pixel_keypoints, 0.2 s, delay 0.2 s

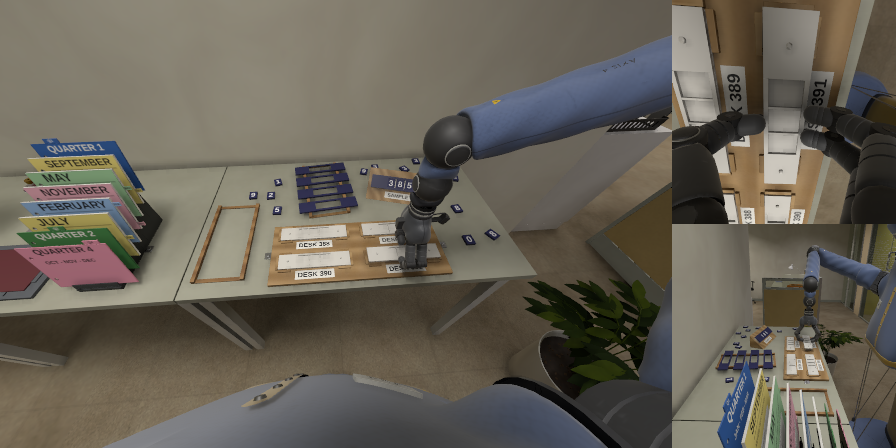R 204 85 677, 0 65 76, 7 76 -65, 40, tips 0 -32 159, 15 31 160, -15 31 160. Base. Head 1 50. Camera 606, 0 -64 -76

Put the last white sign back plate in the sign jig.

R575504512563532504567551518t500507497i500494498m500495498 B500500500
